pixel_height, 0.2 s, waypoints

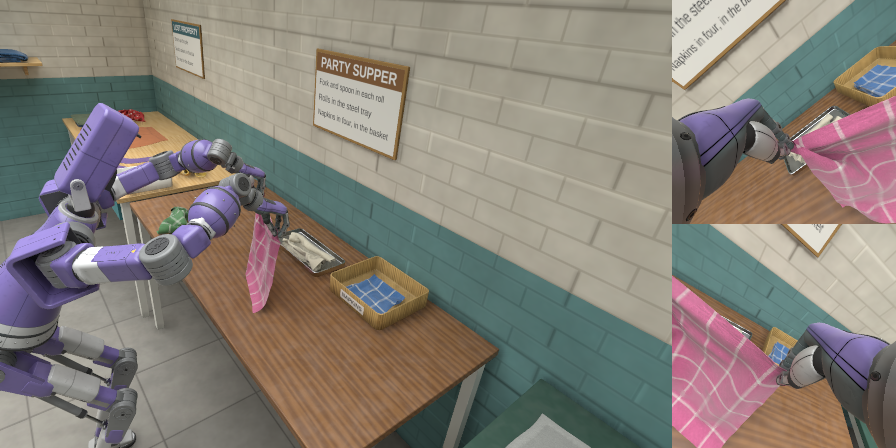R -144 643 1151, 13 99 7, 85 -14 50, 0, tips 12 41 125, 19 50 125, 4 53 127, -12 47 121. L -245 642 1415, 12 99 8, -85 14 -51, 0, tips 14 -49 123, 22 -54 127, 3 -46 125, -13 -47 121. Base. Camera 937, 3 46 89, 100 -7 0

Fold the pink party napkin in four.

R278226309501502498501t505525490i501485494m501490494r500501500 L259191309501506498500t504483492i497517493m501506497r500499500
